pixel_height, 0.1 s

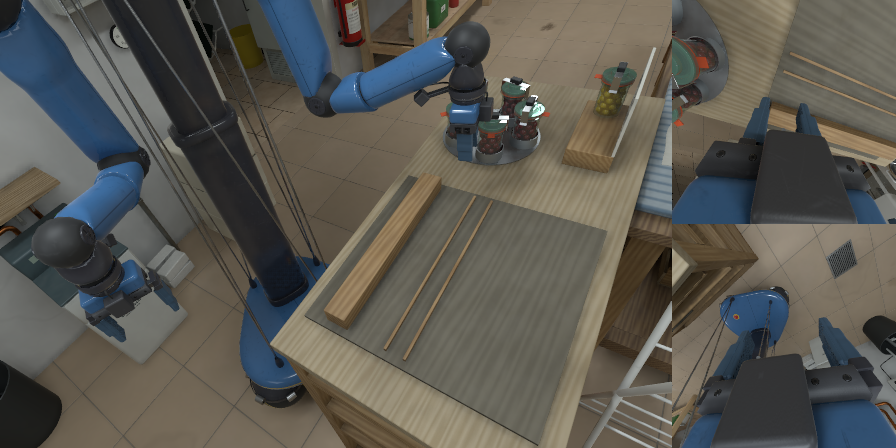R -470 584 365, 0 100 0, -86 0 -52, 94. L 182 558 688, 6 100 -2, -41 1 -91, 40. Base. Camera 719, -14 73 67, 98 19 0

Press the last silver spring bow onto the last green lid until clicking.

L464156151500501503500 B500500500
